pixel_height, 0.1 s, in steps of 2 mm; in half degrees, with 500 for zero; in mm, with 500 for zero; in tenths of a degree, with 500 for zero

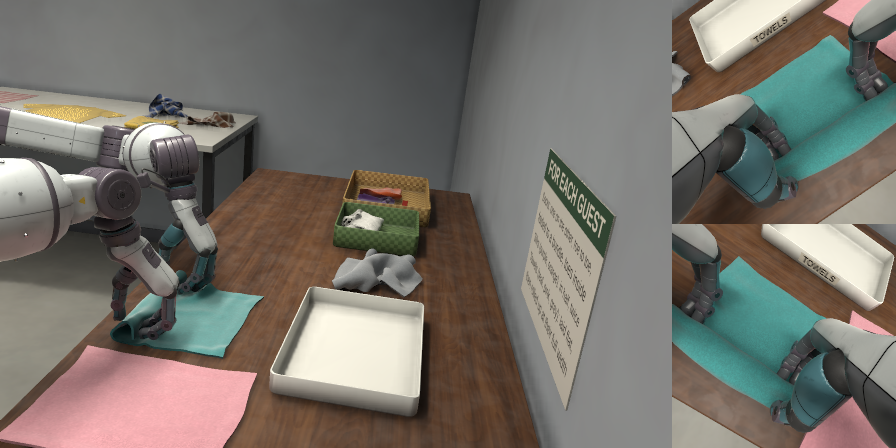R -312 569 1013, -36 92 11, 93 37 -5, 32, tips 21 33 153, 30 83 154, 6 86 155. L -284 569 1191, -39 92 -1, -90 -38 23, 32, tips 22 -33 153, 30 -83 155, 6 -86 154. Base. Camera 1402, 3 33 94, 100 -9 0

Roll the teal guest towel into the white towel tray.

R136317417498500493499t500500500i500500500m500499500 L175278417500499491499t500500500i500500500m500501500 B500500500
